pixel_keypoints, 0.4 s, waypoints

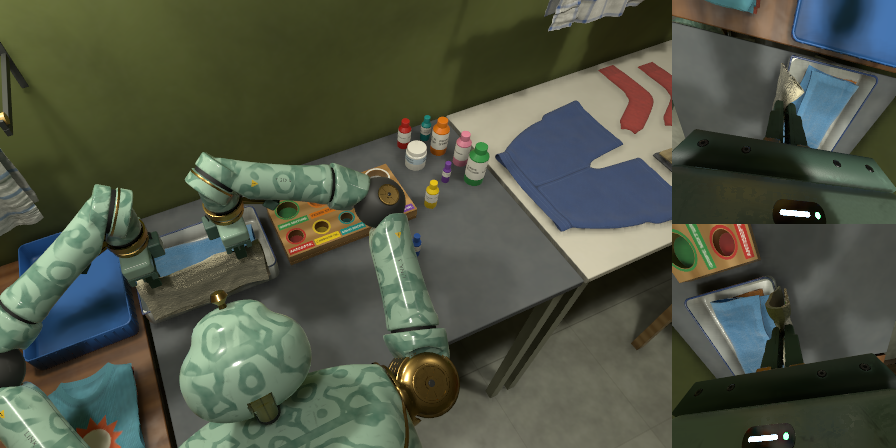R -189 52 985, 5 60 80, 39 72 -57, 5. L -346 105 951, 4 60 80, -39 -73 56, 4. Base. Camera 967, -4 -60 -80

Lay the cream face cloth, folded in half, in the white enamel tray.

R387462619398509606400519611 L301502624320547609322557614 B500500500
